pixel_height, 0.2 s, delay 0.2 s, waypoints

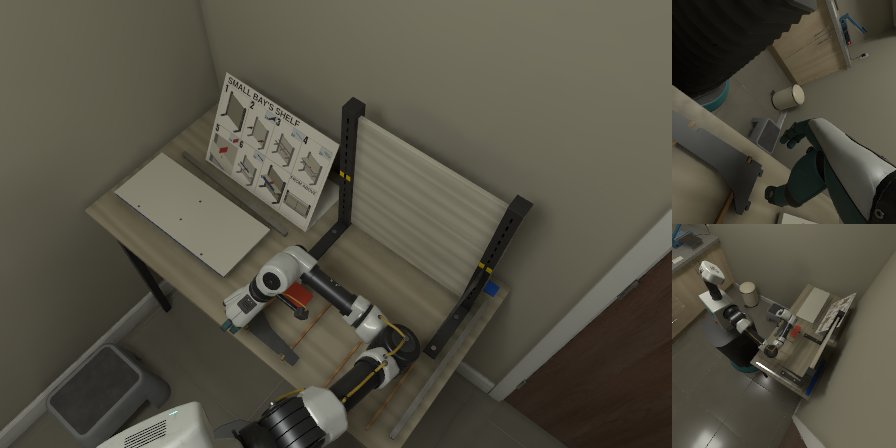R -209 1300 518, -18 93 32, -72 10 -69, 66, tips 15 6 124, 24 87 125, 7 87 126, -10 40 66, -21 39 59. Base. Camera 1410, 1 86 52, 100 -2 0

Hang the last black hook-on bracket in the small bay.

R258318091462507485500t500500500i500500500m500501500r500500500l500500500 B500500500
